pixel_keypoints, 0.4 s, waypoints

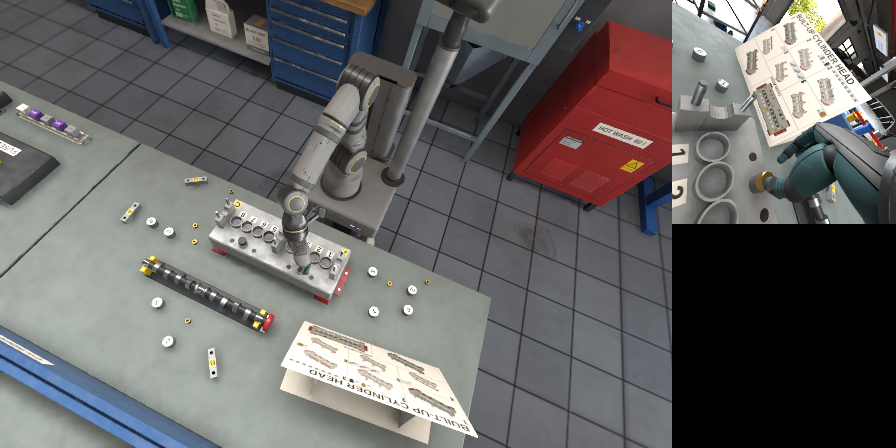R -94 119 897, -12 47 88, 22 87 -44, 13, tips 13 21 104, 13 57 106, 6 38 52. Base. Camera 990, 10 -48 -87

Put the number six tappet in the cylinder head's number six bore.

R501550420491565431500587427t500492500i500509499m499499509 B500500500
